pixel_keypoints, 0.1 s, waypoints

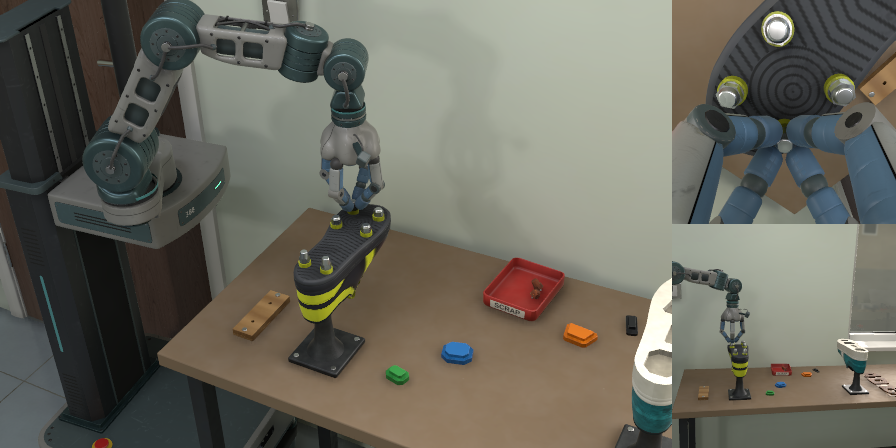R 30 -46 1735, 5 83 56, -85 -26 46, 12, tips 0 -15 157, 16 0 157, 0 16 157, -15 0 157. Base. Camera 1157, -5 -83 -56

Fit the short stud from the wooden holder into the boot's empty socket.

R513373500518465500513457500t500503499i494500497m500494497r506500497 B500500500
